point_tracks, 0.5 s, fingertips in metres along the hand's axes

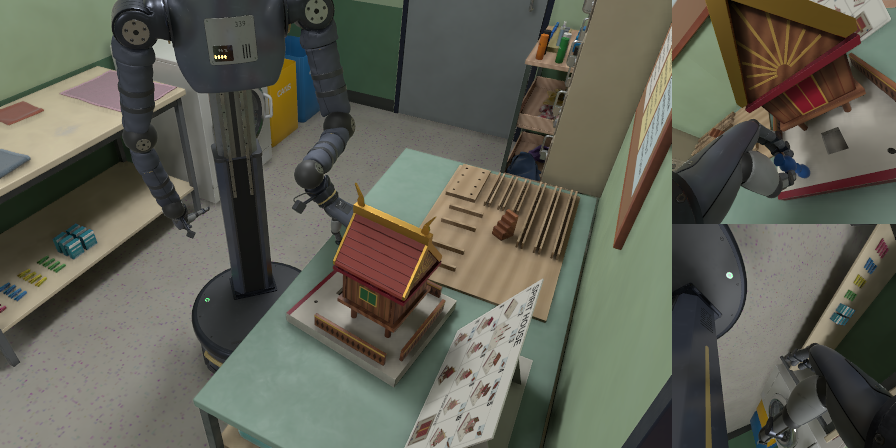R -521 -24 1946, 45 -19 87, -71 51 48, 96, tips 15 -12 123, 21 106 124, 4 106 125, -13 107 122, -28 104 102. L 34 61 1353, 5 79 60, -92 -20 34, 16, tips 14 -30 124, 24 -60 126, 6 -61 125, -10 -43 56, -22 -42 51. Base. Camera 1821, 1 -78 -62
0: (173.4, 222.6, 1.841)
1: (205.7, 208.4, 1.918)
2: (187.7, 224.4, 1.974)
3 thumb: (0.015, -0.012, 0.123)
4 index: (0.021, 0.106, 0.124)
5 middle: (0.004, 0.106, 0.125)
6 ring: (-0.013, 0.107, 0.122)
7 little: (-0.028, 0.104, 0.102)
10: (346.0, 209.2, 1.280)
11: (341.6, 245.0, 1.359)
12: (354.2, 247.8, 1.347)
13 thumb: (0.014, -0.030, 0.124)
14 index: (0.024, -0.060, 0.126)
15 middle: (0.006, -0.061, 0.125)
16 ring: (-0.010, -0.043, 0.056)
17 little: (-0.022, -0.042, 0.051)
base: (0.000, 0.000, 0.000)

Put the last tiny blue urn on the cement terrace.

0: (173.4, 222.6, 1.841)
1: (205.6, 208.4, 1.918)
2: (187.7, 224.4, 1.973)
10: (316.8, 242.8, 1.230)
11: (316.6, 278.6, 1.306)
12: (323.2, 281.7, 1.296)
13 thumb: (0.015, -0.048, 0.119)
14 index: (0.022, -0.050, 0.122)
15 middle: (0.006, -0.053, 0.121)
17 little: (-0.021, -0.041, 0.051)
